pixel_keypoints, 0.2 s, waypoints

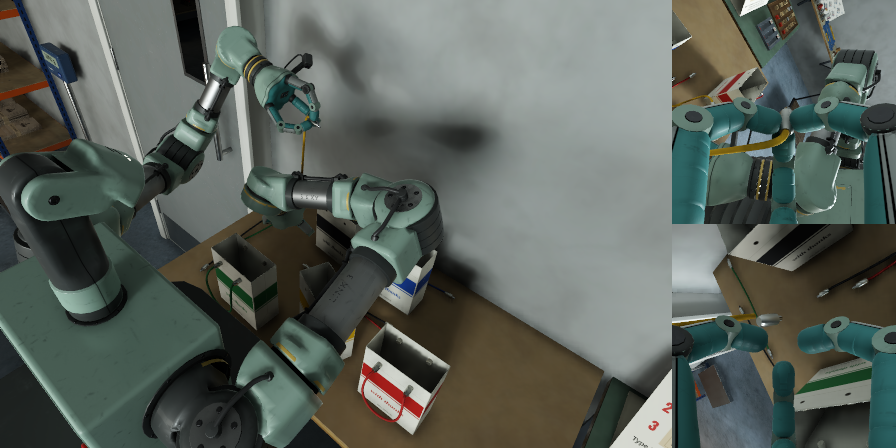R -94 -17 1004, 13 18 97, -28 95 -14, 25, tips 0 -22 132, 17 10 132, -18 10 132. L -43 -198 847, 70 70 -18, 36 -56 -75, 6, tips 0 14 133, 10 -5 132, -7 -5 132. Base. Camera 1801, 6 -73 -68

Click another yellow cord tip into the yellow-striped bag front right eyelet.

R442472506460471506453505505t500496500i505503500m495503500 L437291499481340496475357501t500482486i479512479m523513477 B500500500
